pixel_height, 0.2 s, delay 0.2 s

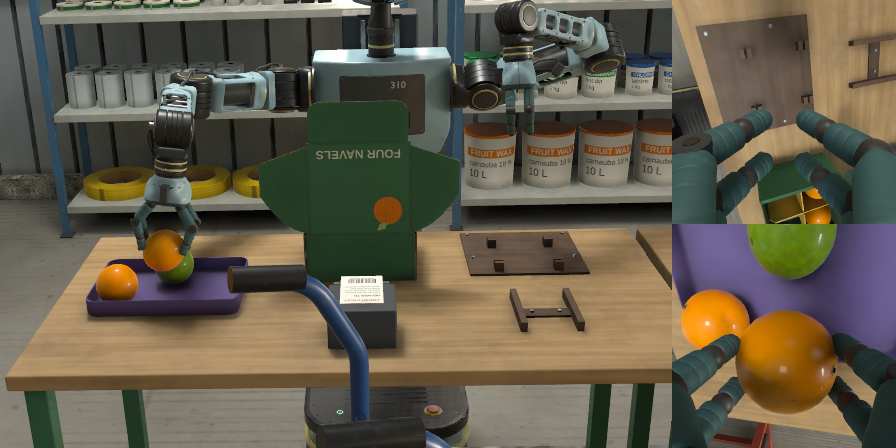R -345 664 1622, -16 98 -10, 99 16 -2, 62, tips 19 -38 131, 19 40 131, -19 39 131, -19 -37 131. L 361 521 1838, 3 97 -24, -17 -23 -96, 16, tips 19 16 131, 19 -16 131, -19 -16 131, -19 16 131. Base. Camera 792, -1 36 93, 100 3 0

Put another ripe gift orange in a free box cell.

R192210163501501500485t501512498i500480497m500481497r500519497 L520127271500500500501i500500500m500500500r500501500 B500500500
